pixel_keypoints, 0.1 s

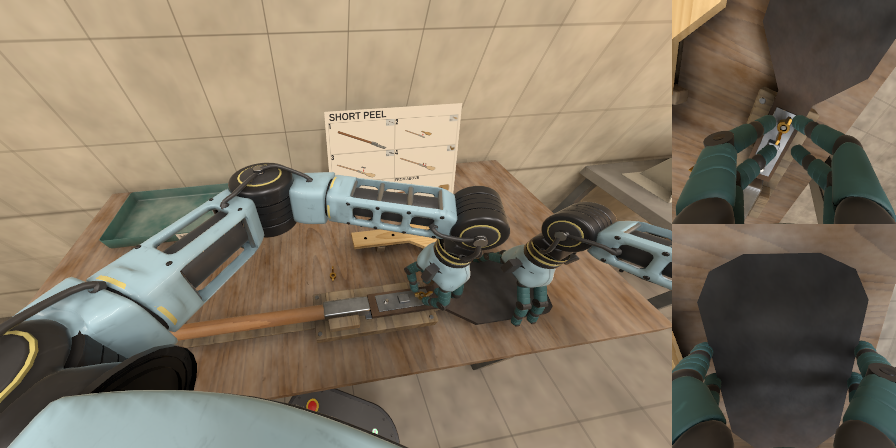R 389 149 528, 0 65 76, 14 75 -65, 112, tips 19 -77 124, 19 77 125, -19 77 125, -19 -77 125. L 192 137 473, 0 66 75, 54 64 -56, 15, tips 19 16 131, 19 -16 131, -19 -16 131, -19 16 131. Base. Head 17 49. Camera 1358, 0 -66 -75

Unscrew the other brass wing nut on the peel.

R696553503647558502681635503t500509504i500483507m500479508r500523508 L608552518590606516585589513t500496500i500504500m500504500r500496500 B500500500
